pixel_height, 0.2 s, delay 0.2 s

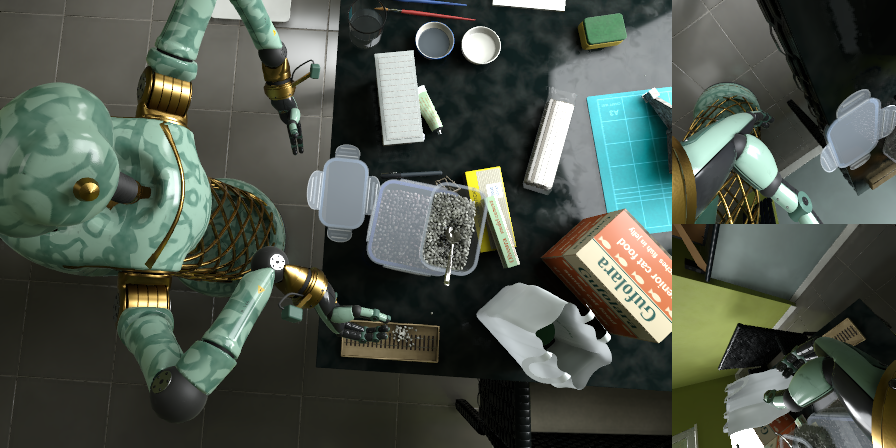R 65 812 -72, 98 -9 -15, -2 81 -59, 28, tips 12 18 105, 17 60 105, 4 59 106. L -90 1068 281, 19 3 -98, 2 -100 -3, 81, tips 13 31 89, 18 -110 90, 3 -111 91. Camera 1083, -1 99 11, 100 1 0

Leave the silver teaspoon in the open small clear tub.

done
